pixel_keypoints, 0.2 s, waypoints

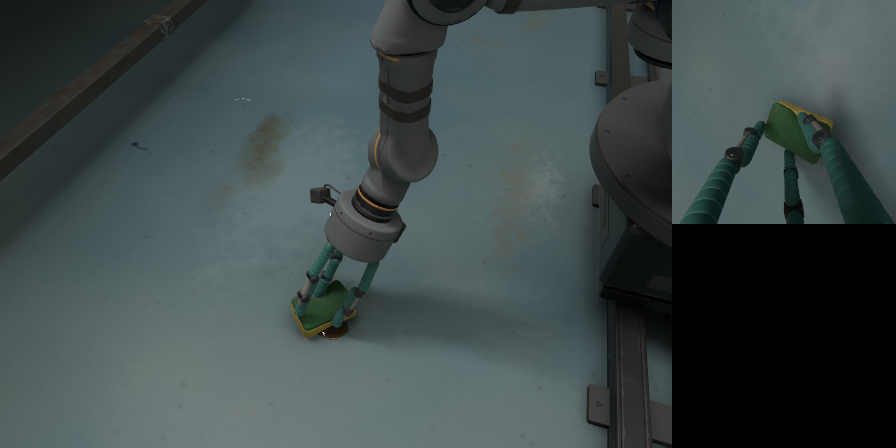R -25 131 864, -39 77 51, -1 -56 83, 58. Camera 756, -2 -69 -72

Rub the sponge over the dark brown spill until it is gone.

R529570465498679469498629467
